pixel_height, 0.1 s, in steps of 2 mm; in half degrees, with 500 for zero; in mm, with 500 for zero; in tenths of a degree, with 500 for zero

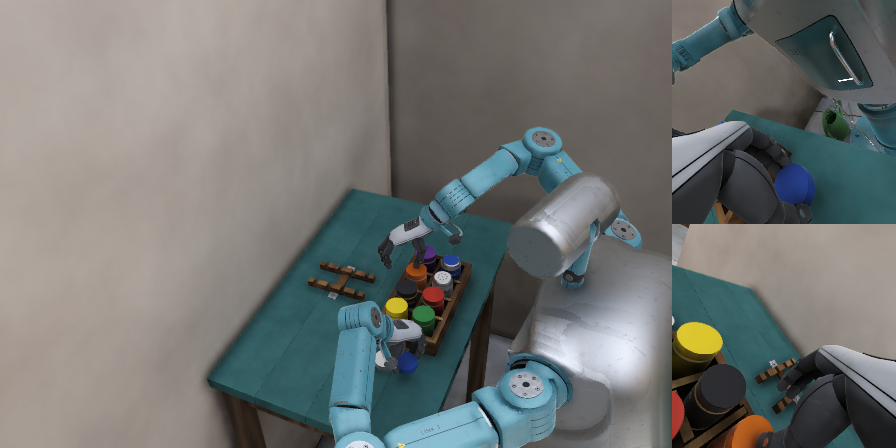R 82 1050 1146, -9 100 1, -99 -9 7, 52, tips 13 13 124, 21 80 126, 4 80 125. L 67 1089 879, 0 100 1, -77 1 -64, 44, tips 15 -17 124, 22 -76 125, 4 -76 125. Base. Camera 2004, -5 62 78, 100 8 0

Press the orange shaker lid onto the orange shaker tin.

R402264474500500502499t503501502i500500500m500500500 L410336478500500500486t501486498i499509498m500505499 B500500500
